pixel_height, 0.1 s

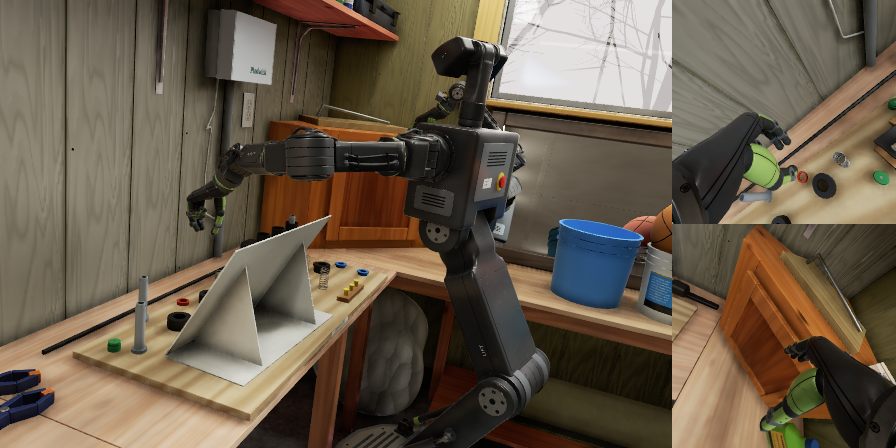R 333 139 1959, 0 100 0, -78 0 62, 96, tips 15 -12 123, 21 106 124, 4 106 125, -13 107 122, -28 104 102. L -288 374 1325, 0 100 1, 89 0 -46, 32, tips 15 -24 125, 23 -70 125, 6 -71 125, -10 -40 66, -21 -39 60. Base. Camera 584, 3 24 97, 99 -12 0

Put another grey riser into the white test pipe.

R421142446 L191235197500494500501t500500500i500500501m500500500r500500500l500500500 B500500500
